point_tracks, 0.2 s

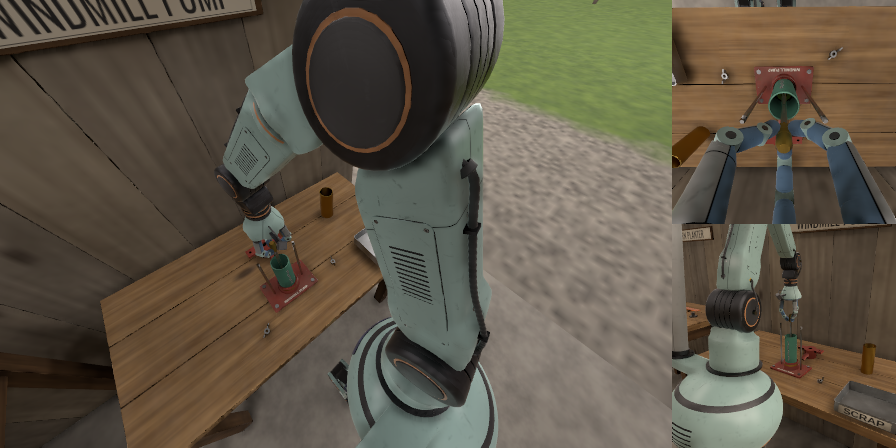R -174 63 620, 0 61 79, -99 13 -10, 12, tips 0 -14 146, 12 7 146, -12 8 146. Base. Camera 796, 0 -61 -79
0: (260.9, 218.7, 0.525)
1: (278.2, 245.0, 0.622)
2: (266.4, 246.7, 0.619)
3: (0.000, -0.014, 0.146)
4: (0.012, 0.007, 0.146)
5: (-0.012, 0.008, 0.146)
base: (0.000, 0.000, 0.000)

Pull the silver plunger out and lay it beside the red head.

0: (260.8, 218.6, 0.525)
1: (275.9, 245.2, 0.621)
2: (268.6, 246.2, 0.619)
3: (0.000, 0.001, 0.138)
4: (-0.007, -0.004, 0.134)
5: (0.004, -0.001, 0.136)
